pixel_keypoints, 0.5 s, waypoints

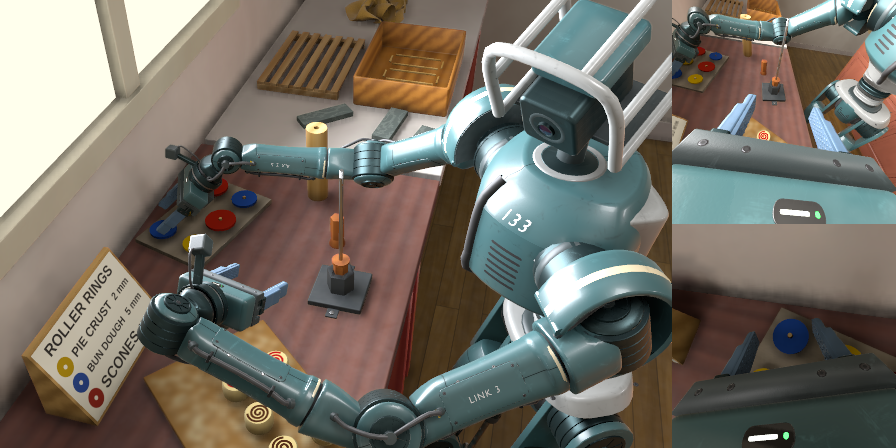R -371 -18 1581, -71 59 38, -13 -65 75, 75. L -119 85 1092, 43 -19 88, 88 30 -37, 75. Base. Camera 1917, 0 -76 -65

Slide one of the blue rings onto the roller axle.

R362455517327525517329484516 L373617500 B500500500
